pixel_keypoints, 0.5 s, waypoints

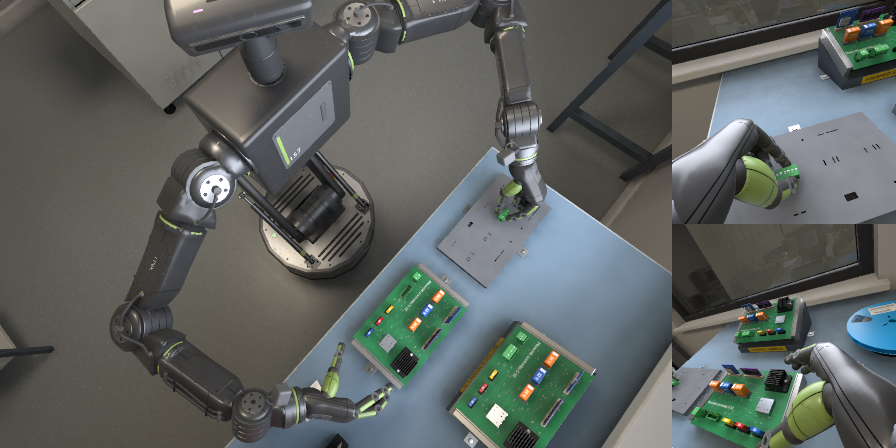R 54 285 684, 58 -48 65, 76 61 -23, 96, tips 15 -12 123, 21 106 124, 4 106 125, -13 107 122, -28 104 102. L 403 -25 825, -22 59 78, -78 -59 22, 3, tips 15 -33 124, 16 -59 125, 6 -44 73, -10 -40 64, -21 -39 58. Base. Camera 842, -6 -28 -96

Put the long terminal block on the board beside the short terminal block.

R490791500 L691442438654493444660498446t501489497i502510496m500500494r500500495l501499496 B500500500
